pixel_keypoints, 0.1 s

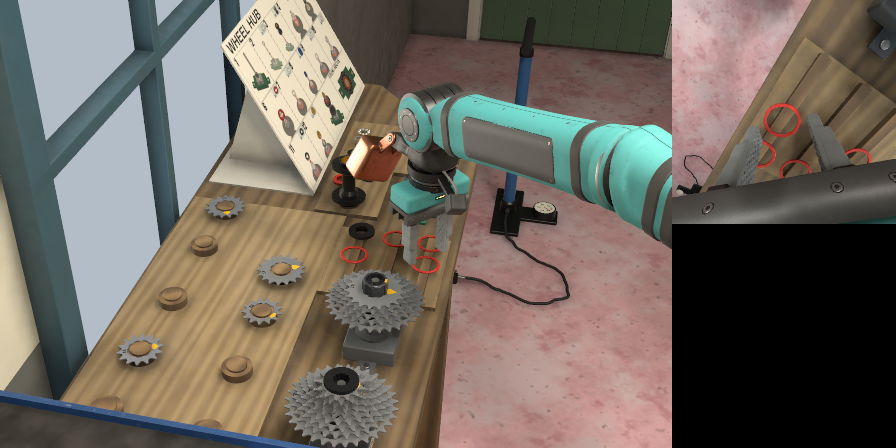R 136 37 1445, 0 82 57, -85 30 -44, 49. Base. Camera 896, 0 -82 -57

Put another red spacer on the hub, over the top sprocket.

R593438503606528503570549503 B500500500
